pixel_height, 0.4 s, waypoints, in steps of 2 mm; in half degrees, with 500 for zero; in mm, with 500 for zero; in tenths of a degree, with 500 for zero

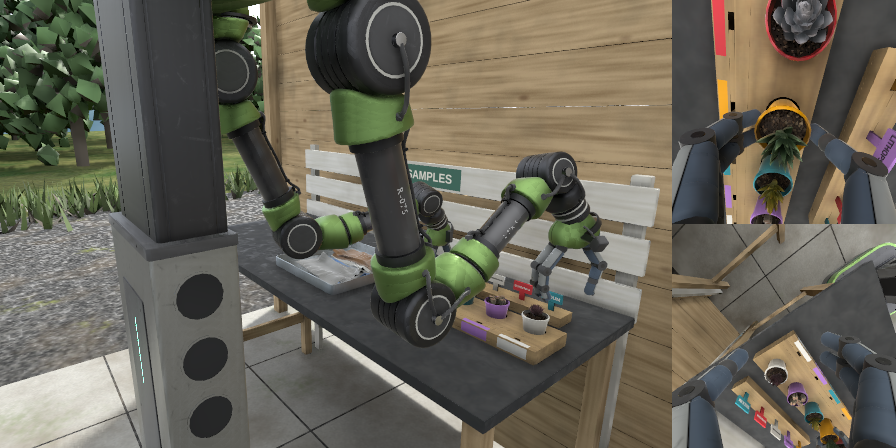R 438 332 774, 0 100 0, -99 0 -14, 79, tips 0 -49 145, 12 48 146, -12 47 147. L 277 441 1142, 0 100 0, 77 0 64, 49, tips 0 33 145, 12 -33 146, -12 -33 147. Base. Camera 1320, 0 25 97, 100 1 0

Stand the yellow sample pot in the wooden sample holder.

R565288494500500500501t500500500i500500500m500500500 L435277434500500500485t500494499i500505499m500506499 B500500500
